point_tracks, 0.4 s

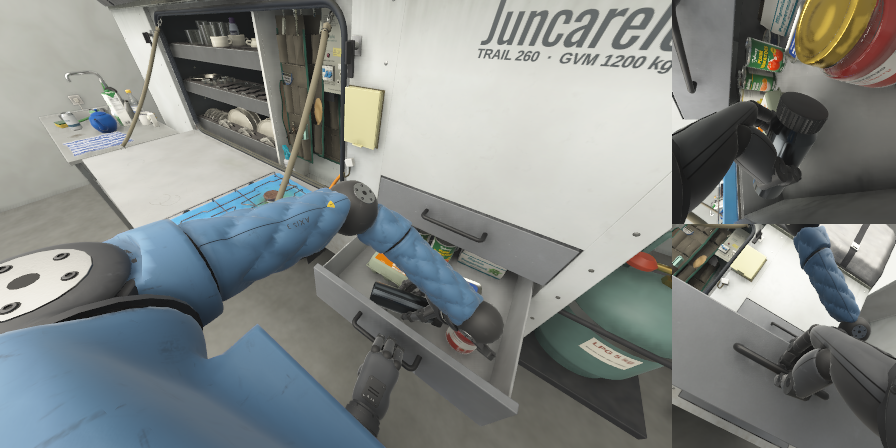R 107 281 521, 38 -5 92, 38 -90 -20, 0, tips 17 38 122, 24 54 123, 6 51 123, -13 50 120. L 195 217 600, -56 48 67, -41 55 -73, 52, tips 17 -13 123, 27 -80 125, 6 -83 125, -15 -80 121. Head 38 42. Camera 1440, 0 -75 -66
0: (368.5, 379.4, 0.410)
1: (379.1, 347.1, 0.523)
2: (382.7, 340.2, 0.519)
3: (0.017, 0.038, 0.122)
4: (0.024, 0.054, 0.123)
5: (0.006, 0.051, 0.123)
6: (-0.013, 0.050, 0.120)
10: (448.1, 291.6, 0.520)
11: (405.3, 315.3, 0.574)
12: (409.9, 293.4, 0.627)
13: (0.017, -0.013, 0.123)
14: (0.027, -0.080, 0.125)
15: (0.006, -0.083, 0.125)
16: (-0.015, -0.080, 0.121)
head: (0.659, 0.724)

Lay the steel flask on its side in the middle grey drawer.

0: (368.4, 379.4, 0.407)
1: (379.1, 347.1, 0.520)
2: (382.9, 340.1, 0.516)
3: (0.024, 0.075, 0.101)
4: (0.023, 0.039, 0.116)
5: (0.006, 0.047, 0.121)
6: (-0.013, 0.044, 0.116)
10: (441.7, 301.6, 0.550)
11: (402.3, 320.9, 0.610)
12: (406.0, 303.8, 0.652)
13: (0.020, -0.055, 0.112)
14: (0.025, -0.053, 0.119)
15: (0.006, -0.070, 0.122)
16: (-0.015, -0.071, 0.120)
